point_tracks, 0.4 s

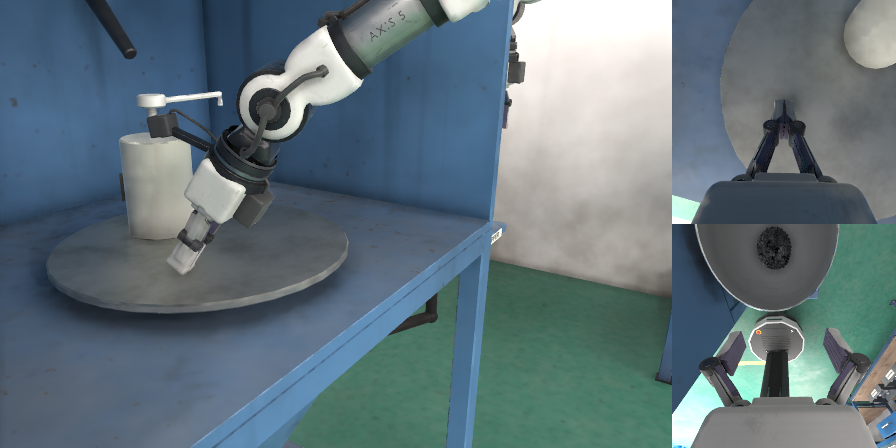R 288 -171 1060, 0 95 32, 55 -26 79, 96. L -173 38 648, -54 73 42, 31 -30 90, 0. Camera 260, 0 -95 -32
0: (496.0, 63.9, 1.022)
1: (479.1, 135.4, 1.014)
2: (500.3, 126.9, 1.106)
10: (231.3, 176.2, 0.597)
11: (187.2, 253.8, 0.657)
12: (177.5, 260.0, 0.639)

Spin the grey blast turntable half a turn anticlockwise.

0: (496.0, 63.8, 1.022)
1: (479.0, 135.3, 1.014)
2: (500.2, 126.9, 1.106)
10: (237.0, 181.6, 0.599)
11: (192.7, 258.6, 0.659)
12: (183.2, 264.9, 0.641)
